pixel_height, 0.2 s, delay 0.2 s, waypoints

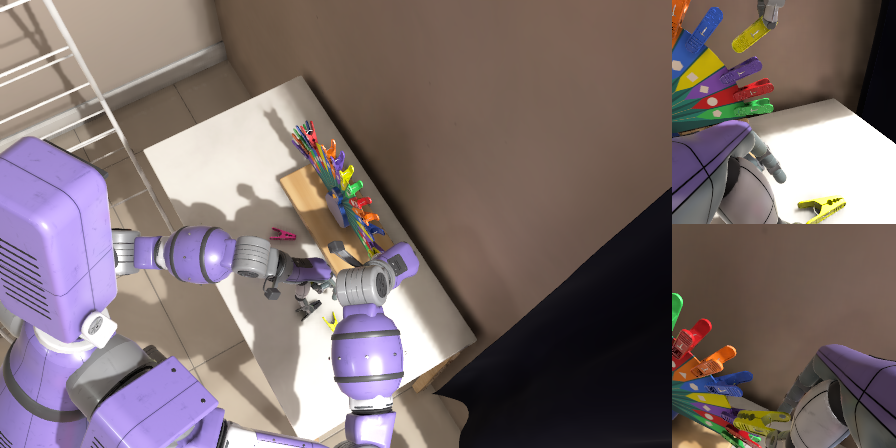R 128 1243 425, -12 97 21, 86 0 51, 8, tips 16 31 124, 15 62 125, 7 45 63, -10 43 56. L 6 1400 390, 21 88 -42, -88 -1 -48, 28, tips 15 -17 124, 15 -76 125, 7 -44 74, -10 -40 66. Base. Camera 1462, 2 93 38, 100 -3 0

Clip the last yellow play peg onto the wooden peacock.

R390255220498500498492t501514496i502486495m500500499r500500500 L325307044497500497501t500500500i500499500m500500500r500500500 B500500500
